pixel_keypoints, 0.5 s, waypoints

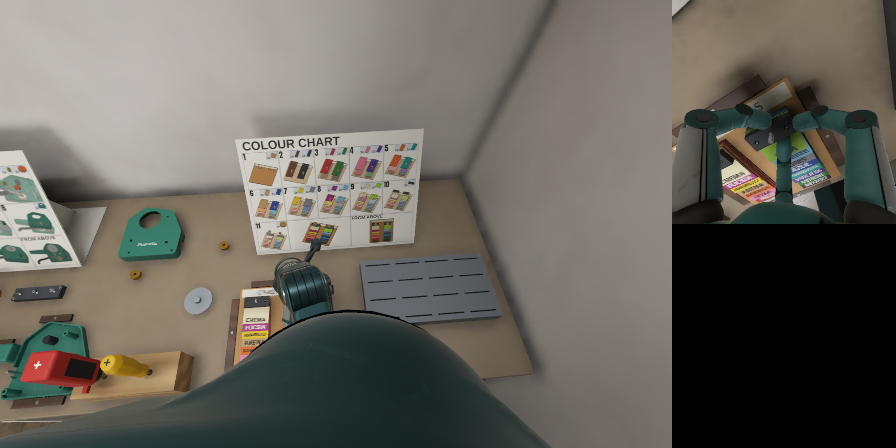R -72 179 719, 8 53 85, 56 68 -48, 28, tips 0 -24 136, 17 10 135, -20 11 136. Base. Head 9 57. Camera 723, 0 -54 -84

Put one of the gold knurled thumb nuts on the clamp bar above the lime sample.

R459583500462595506476628494t500493500i509505501m493504500 B500500500 E499500
